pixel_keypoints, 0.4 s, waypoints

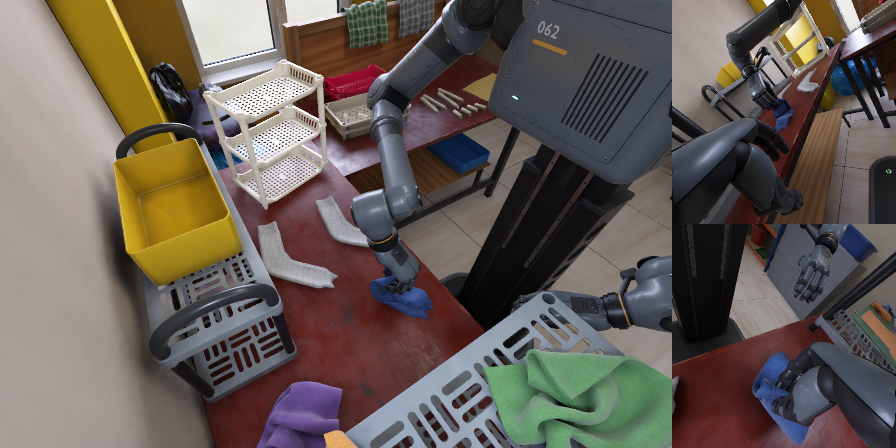R 139 129 788, -12 56 82, 80 55 -26, 7, tips 16 33 124, 24 56 124, 6 56 125, -13 50 121. L 429 206 715, -21 60 77, 94 34 -1, 52, tips 17 -12 124, 27 -81 124, 6 -81 124, -16 -82 121. Base. Camera 743, -3 -66 -75

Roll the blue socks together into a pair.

R591558492559579492565587500t501501500i500500500m500499500r500500500 L737604500711649500678630500t500500500i500500500m500500500r500500500 B500500500
